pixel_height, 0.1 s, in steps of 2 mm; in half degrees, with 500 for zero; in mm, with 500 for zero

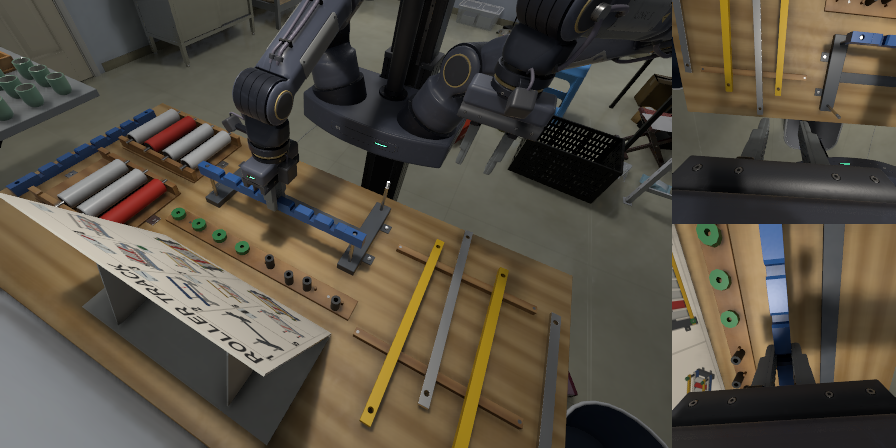R -91 469 437, 0 100 0, 47 0 88, 18. L 251 312 400, 0 100 0, -88 -1 48, 36. Camera 1372, 5 77 63, 100 -7 0

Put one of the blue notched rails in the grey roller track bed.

R276204444500500501483 L475159530
